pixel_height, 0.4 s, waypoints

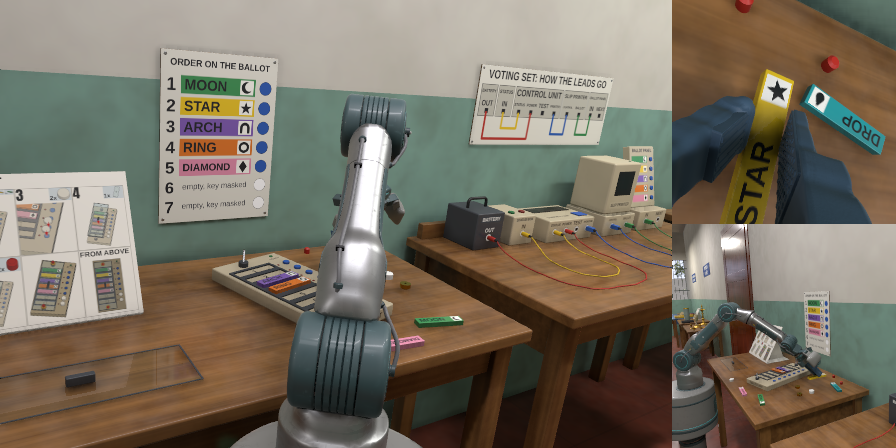R 78 486 1467, -12 76 64, 86 -25 45, 21. Base. Camera 551, 3 28 96, 100 -10 0

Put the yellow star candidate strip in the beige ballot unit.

R339236092510458456479 B500500500
